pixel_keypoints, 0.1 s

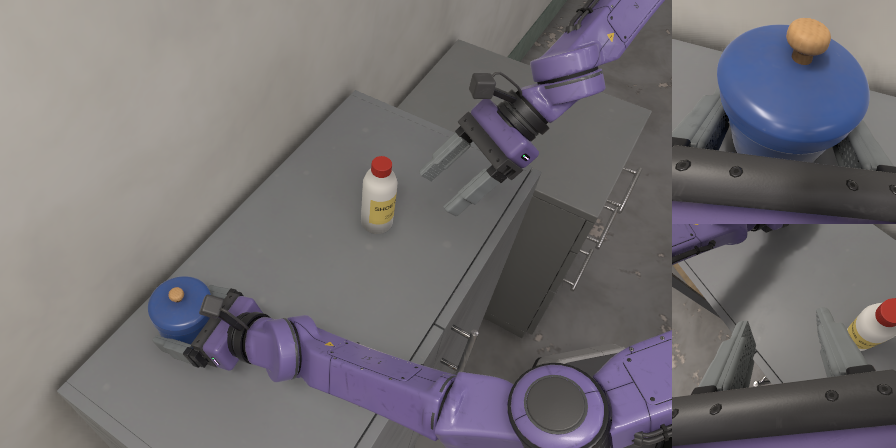R 146 -49 812, -67 65 37, -40 -73 56, 58. L -228 141 895, -81 -10 57, 46 -70 54, 87. Camera 827, 0 -61 -79

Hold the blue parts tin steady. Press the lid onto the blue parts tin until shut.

R673352500 L406663500367603497329677504
